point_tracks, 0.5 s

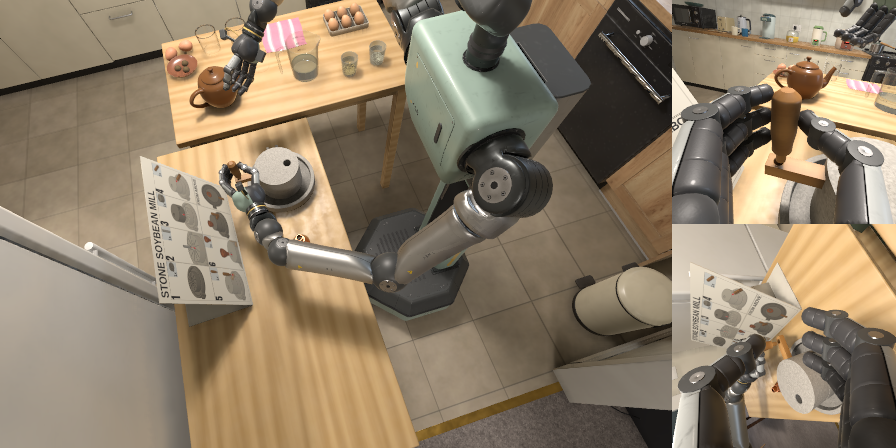R -313 -415 1089, -47 82 33, 19 -27 95, 33, tips 0 -26 145, 23 24 147, 0 24 147, -23 25 146. L -300 -159 1072, -50 -78 37, 86 -48 14, 21, tips 0 21 145, 23 -18 146, 0 -18 147, -23 -18 146. Base. Camera 1065, -4 -41 -91
0: (246.5, 45.7, 1.050)
1: (226.5, 83.9, 1.064)
2: (234.7, 85.5, 1.113)
3: (0.000, -0.026, 0.145)
4: (0.023, 0.024, 0.147)
5: (0.000, 0.024, 0.147)
6: (-0.023, 0.025, 0.146)
10: (250.4, 200.1, 1.028)
11: (239.8, 166.0, 1.075)
12: (227.2, 172.5, 1.069)
13: (0.000, 0.021, 0.145)
14: (0.023, -0.018, 0.146)
15: (0.000, -0.018, 0.147)
16: (-0.023, -0.018, 0.146)
base: (0.000, 0.000, 0.000)

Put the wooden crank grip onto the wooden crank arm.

0: (246.6, 45.6, 1.049)
1: (226.6, 83.8, 1.063)
2: (234.8, 85.5, 1.113)
4: (0.023, 0.024, 0.146)
6: (-0.023, 0.024, 0.147)
10: (250.0, 200.4, 1.037)
11: (237.4, 167.8, 1.083)
12: (229.2, 172.0, 1.079)
13: (0.000, 0.011, 0.141)
14: (0.023, -0.012, 0.145)
15: (0.000, -0.012, 0.145)
16: (-0.023, -0.013, 0.145)
